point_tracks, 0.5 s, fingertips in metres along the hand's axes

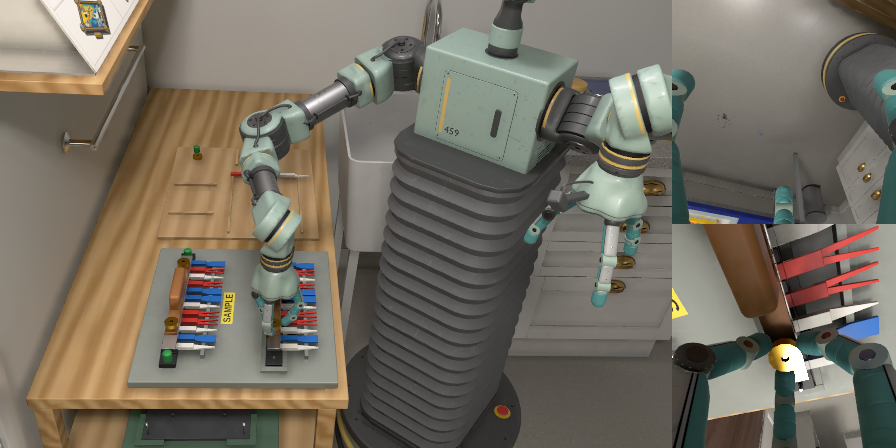R -124 196 1369, -7 82 57, 73 43 -53, 26, tips 0 -20 146, 18 10 146, -18 11 147. L 351 49 953, -7 82 57, -81 -38 45, 142, tips 0 82 147, 71 -41 147, -71 -41 147. Base. Camera 1818, 7 -82 -57
0: (274.8, 274.5, 1.300)
1: (265.8, 315.0, 1.381)
2: (281.3, 326.5, 1.357)
3 thumb: (0.000, -0.020, 0.146)
4 index: (0.018, 0.010, 0.146)
5 middle: (-0.018, 0.011, 0.147)
10: (611.8, 184.9, 0.884)
11: (531.5, 235.0, 0.989)
12: (644.3, 282.2, 0.917)
13 thumb: (0.000, 0.082, 0.147)
14 index: (0.071, -0.041, 0.147)
15 middle: (-0.071, -0.041, 0.147)
base: (0.000, 0.000, 0.000)

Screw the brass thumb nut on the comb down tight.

0: (275.1, 273.8, 1.299)
1: (262.4, 319.9, 1.366)
2: (284.9, 320.3, 1.370)
4 index: (0.018, 0.009, 0.146)
10: (611.9, 184.9, 0.884)
11: (531.7, 235.1, 0.989)
12: (644.5, 282.1, 0.917)
